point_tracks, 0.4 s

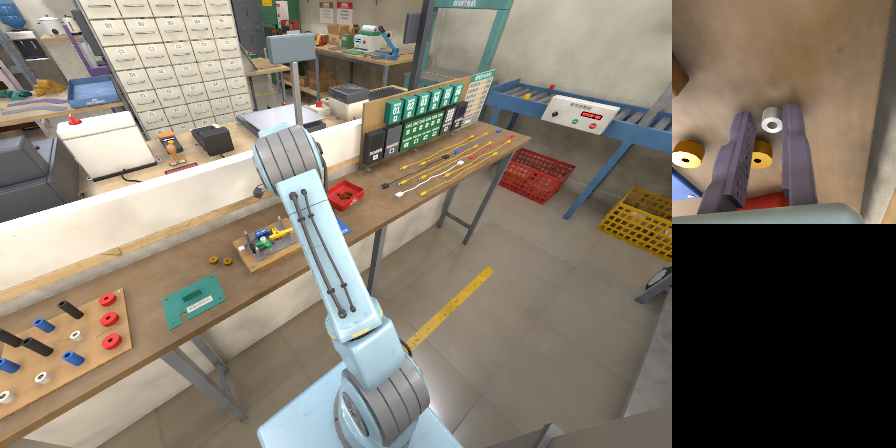R -155 -59 848, 1 74 68, -61 -54 59, 21. Base. Camera 541, 0 -74 -67
0: (284.2, 175.0, 0.766)
1: (292.3, 208.7, 0.836)
2: (286.4, 202.7, 0.860)
base: (0.000, 0.000, 0.000)

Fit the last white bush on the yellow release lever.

0: (284.2, 174.9, 0.766)
1: (290.8, 207.1, 0.842)
2: (287.8, 204.2, 0.853)
base: (0.000, 0.000, 0.001)
